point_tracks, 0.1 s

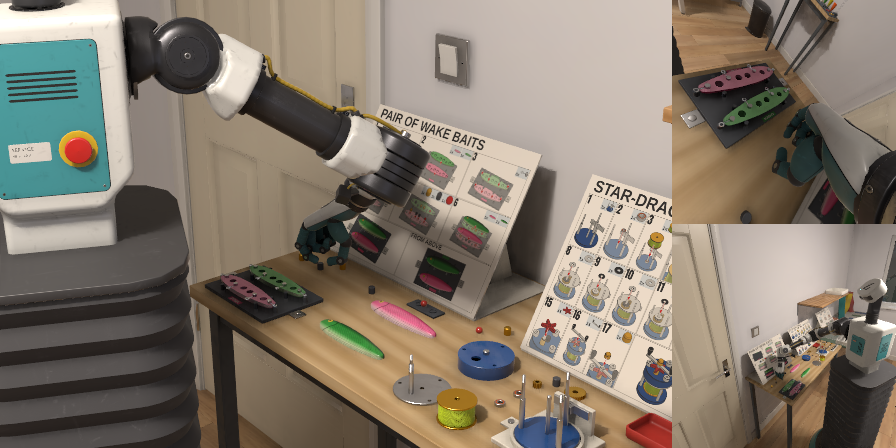R -22 77 1944, 1 95 31, -89 -13 44, 8, tips 18 31 106, 18 63 108, 7 43 74, -10 41 66, -22 39 60. Base. Camera 837, -2 -93 -38
0: (321.6, 202.0, 1.907)
1: (329.4, 265.9, 1.938)
2: (316.1, 263.7, 1.950)
3: (0.018, 0.031, 0.106)
4: (0.018, 0.063, 0.108)
5: (0.007, 0.043, 0.074)
6: (-0.010, 0.041, 0.066)
7: (-0.022, 0.039, 0.060)
base: (0.000, 0.000, 0.000)

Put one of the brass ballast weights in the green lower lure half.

0: (327.0, 199.7, 1.918)
1: (333.9, 263.2, 1.951)
2: (321.8, 260.1, 1.966)
7: (-0.021, 0.039, 0.060)
